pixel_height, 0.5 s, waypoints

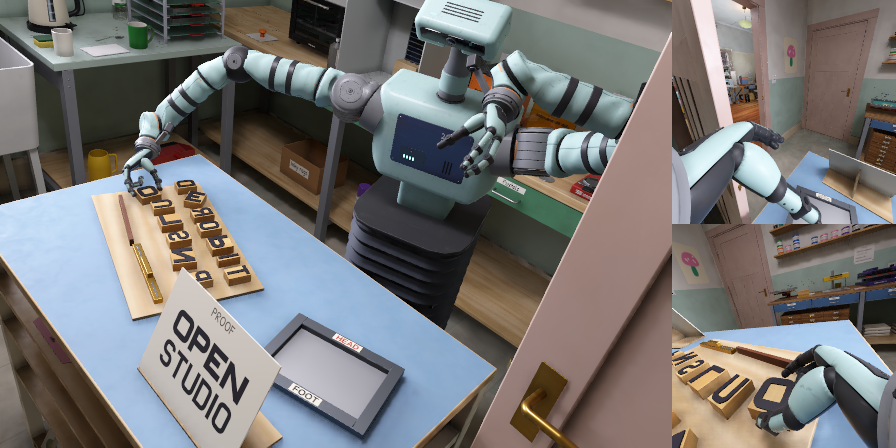R -368 739 1171, 53 57 -63, -76 0 -64, 35, tips 13 6 104, 13 71 105, 5 37 62. L 251 358 793, -69 69 -22, -22 10 97, 81, tips 13 10 103, 18 -89 104, 3 -89 105. Base. Camera 771, 8 55 83, 99 -15 0

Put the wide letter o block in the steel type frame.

R145191027500500500481t500512500i500487500m501500497 L453154413 B500500500
